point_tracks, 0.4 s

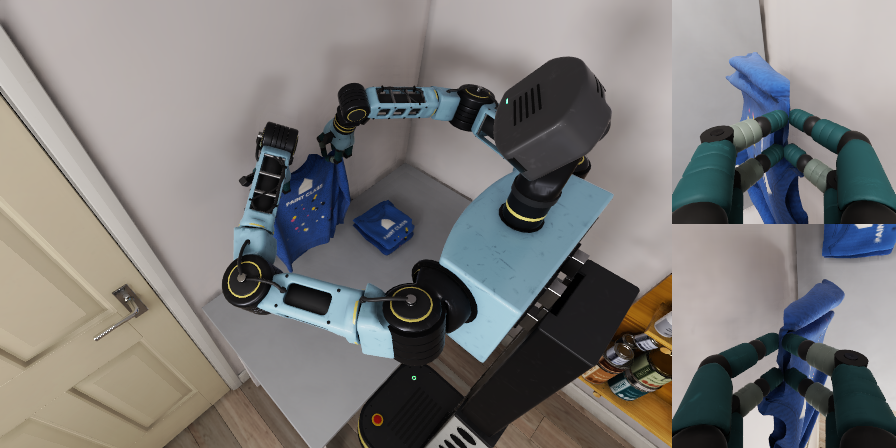R -13 -202 1047, -25 35 90, 59 80 -15, 0, tips 19 -10 129, 19 6 128, -19 7 128, -19 -8 129. L -172 -96 961, -25 35 90, -58 -80 15, 0, tips 19 11 129, 19 -4 126, -19 -7 128, -19 7 128. Base. Camera 1146, -2 -65 -76
0: (341.4, 127.7, 0.939)
1: (328.4, 149.7, 1.049)
2: (332.5, 155.0, 1.046)
3: (0.019, -0.010, 0.129)
4: (0.019, 0.006, 0.128)
5: (-0.019, 0.007, 0.128)
6: (-0.019, -0.008, 0.129)
10: (273.9, 163.8, 0.852)
11: (267.3, 183.3, 0.962)
12: (271.5, 189.3, 0.959)
13: (0.019, 0.011, 0.129)
14: (0.019, -0.004, 0.126)
15: (-0.019, -0.007, 0.128)
16: (-0.019, 0.007, 0.128)
base: (0.000, 0.000, 0.000)

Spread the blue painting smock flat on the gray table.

0: (329.5, 131.3, 0.980)
1: (317.1, 152.1, 1.089)
2: (321.2, 157.2, 1.086)
3: (0.019, 0.007, 0.121)
4: (0.019, -0.017, 0.114)
5: (-0.019, -0.017, 0.113)
6: (-0.019, 0.017, 0.113)
10: (265.3, 167.8, 0.888)
11: (259.0, 186.3, 0.997)
12: (263.3, 192.0, 0.995)
13: (0.018, -0.007, 0.120)
14: (0.019, 0.017, 0.113)
15: (-0.019, 0.018, 0.113)
16: (-0.019, -0.018, 0.113)
